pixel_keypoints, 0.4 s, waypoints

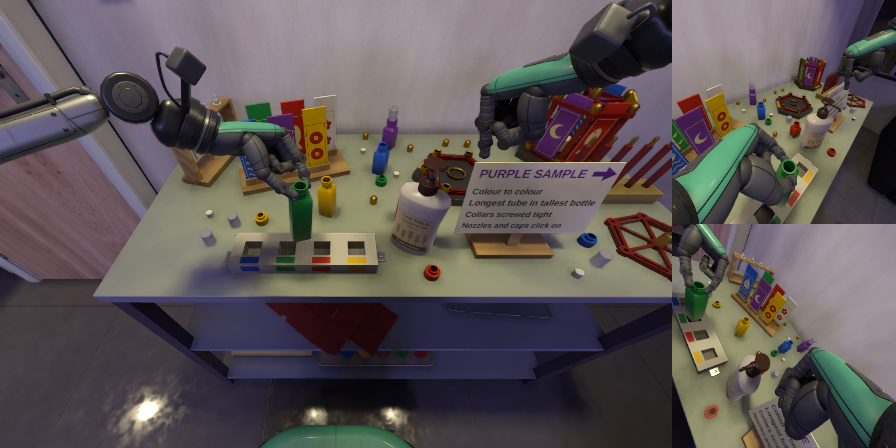R 221 -107 393, 1 67 74, -49 -64 59, 0, tips 21 44 80, 17 48 125, 6 43 74, -10 40 66, -22 39 60. L -59 -58 420, 56 76 33, -50 63 -59, 8, tips 16 -30 124, 16 -62 126, 7 -45 63, -10 -43 56, -22 -42 51. Base. Head 0 40. Camera 1276, 0 -66 -75

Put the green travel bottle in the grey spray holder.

R693250500t500500500i500500500m500500500r500500500l500500500 L396338575432447542443440523t502483494i503517494m500501501r500500500l500500500
